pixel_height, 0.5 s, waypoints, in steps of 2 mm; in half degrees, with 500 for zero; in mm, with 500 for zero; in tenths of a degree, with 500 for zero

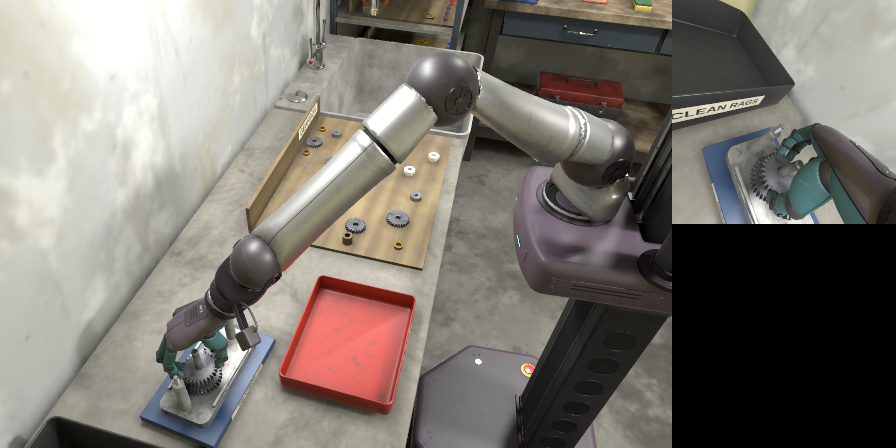R -214 758 473, -1 100 0, -97 -1 -24, 48, tips 14 15 124, 24 78 125, 6 78 125, -10 43 56, -22 42 51. Base. Camera 1697, 1 68 73, 100 -1 0

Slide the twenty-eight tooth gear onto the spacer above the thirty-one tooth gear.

R198367466500500500485t502513498i499494499m500494498r500500499l501499501 B500500500
